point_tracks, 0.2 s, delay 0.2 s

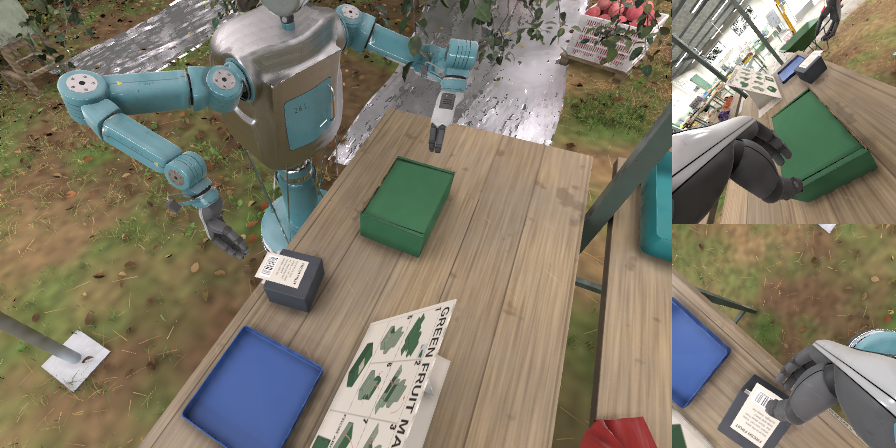R -229 62 852, 77 63 -5, -34 48 81, 26, tips 15 27 125, 21 67 125, 4 67 126. L 276 -225 970, 7 62 78, 32 -75 58, 30, tips 15 -24 125, 21 -69 125, 4 -69 125. Base. Camera 810, -6 -62 -78
0: (203.4, 217.6, 0.857)
1: (242.0, 244.6, 0.833)
2: (239.6, 252.6, 0.870)
3: (0.015, 0.027, 0.125)
4: (0.021, 0.067, 0.125)
5: (0.004, 0.067, 0.126)
10: (442.1, 102.9, 0.876)
11: (436.1, 136.0, 0.984)
12: (433.3, 147.2, 0.955)
13: (0.015, -0.024, 0.125)
14: (0.021, -0.069, 0.125)
15: (0.004, -0.069, 0.125)
base: (0.000, 0.000, 0.000)

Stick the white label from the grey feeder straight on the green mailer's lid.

0: (218.0, 229.5, 0.884)
1: (255.6, 256.3, 0.860)
2: (252.7, 263.5, 0.897)
4: (0.021, 0.067, 0.126)
5: (0.004, 0.067, 0.125)
10: (442.1, 103.1, 0.876)
11: (436.1, 136.0, 0.984)
12: (433.2, 147.4, 0.955)
13: (0.015, -0.024, 0.124)
15: (0.004, -0.070, 0.126)
